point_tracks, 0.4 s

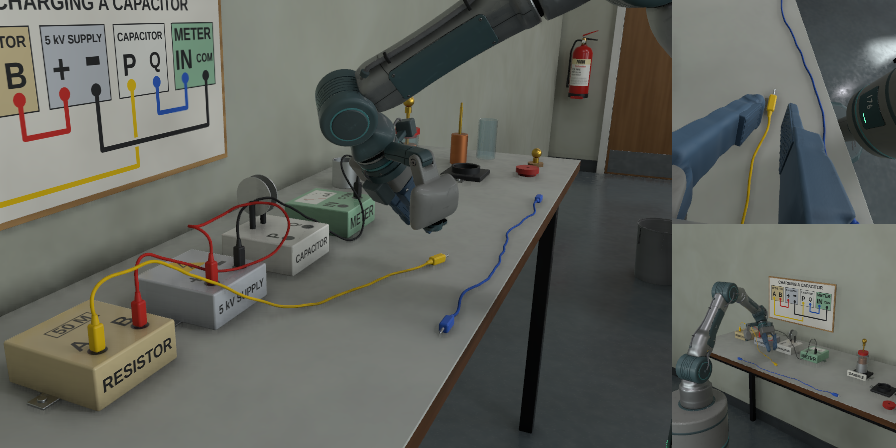R 140 -6 1007, 51 57 64, 62 27 -74, 23. Base. Camera 1237, 1 -95 -31
0: (390.9, 169.5, 0.930)
1: (417.1, 215.3, 1.023)
2: (437.5, 222.8, 0.991)
base: (0.000, 0.000, 0.000)

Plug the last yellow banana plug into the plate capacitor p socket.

0: (399.4, 199.7, 0.966)
1: (427.3, 234.5, 1.062)
2: (448.8, 239.9, 1.032)
